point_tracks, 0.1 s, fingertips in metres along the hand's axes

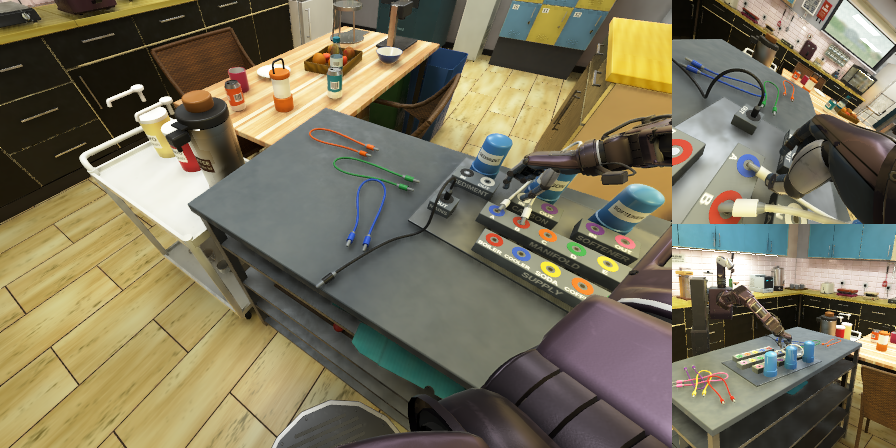R 392 -73 583, -23 64 73, -67 -65 36, 16, tips 13 19 104, 12 60 105, 6 37 62, -8 34 55, -18 32 50. Base. Head -20 50. Camera 487, 0 -64 -77
0: (562.0, 141.9, 0.495)
1: (522.9, 194.6, 0.577)
2: (507.8, 184.5, 0.590)
3 thumb: (0.013, 0.019, 0.104)
4 index: (0.012, 0.060, 0.105)
5 middle: (0.006, 0.037, 0.062)
6 ring: (-0.008, 0.034, 0.055)
7 little: (-0.018, 0.032, 0.050)
base: (0.000, 0.000, 0.000)
head: (-0.345, 0.870)

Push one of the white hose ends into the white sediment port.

0: (559.5, 145.0, 0.500)
1: (521.3, 196.8, 0.582)
2: (506.4, 186.9, 0.595)
4 index: (0.012, 0.059, 0.105)
5 middle: (0.006, 0.036, 0.061)
7 little: (-0.018, 0.032, 0.049)
